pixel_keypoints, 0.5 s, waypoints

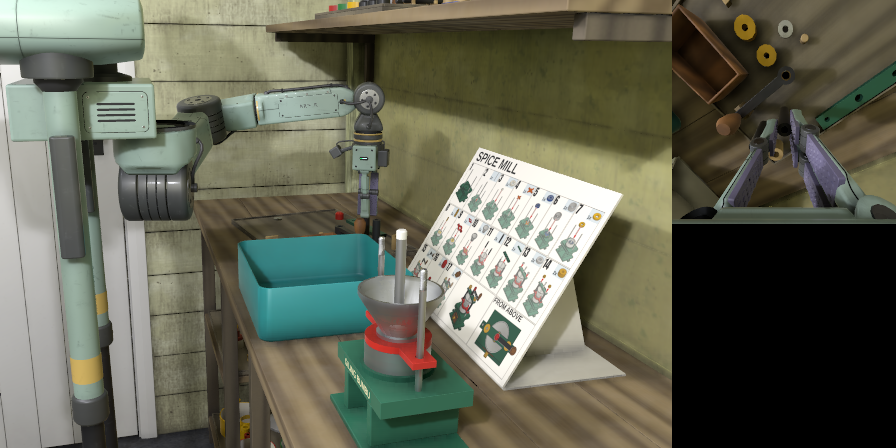R 68 -35 1534, -1 97 25, 23 -25 94, 15. Base. Camera 448, 1 -97 -25

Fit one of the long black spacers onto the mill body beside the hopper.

R511364473510447475512443471 B500500500
